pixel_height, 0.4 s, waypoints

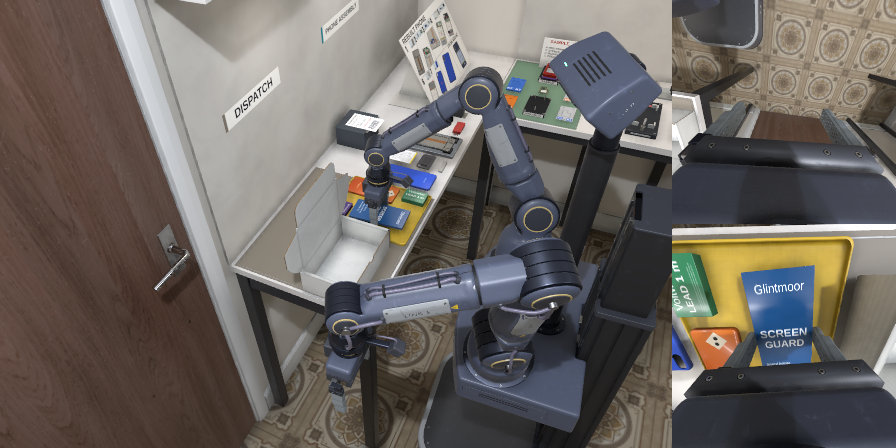R 50 1106 1180, 0 100 0, -40 0 -92, 79. L -35 942 542, 0 100 0, -39 0 -92, 110. Base. Camera 1137, -5 70 72, 100 7 0

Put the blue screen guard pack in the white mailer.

R380200101500463500497 L352378195500500500500 B500500500
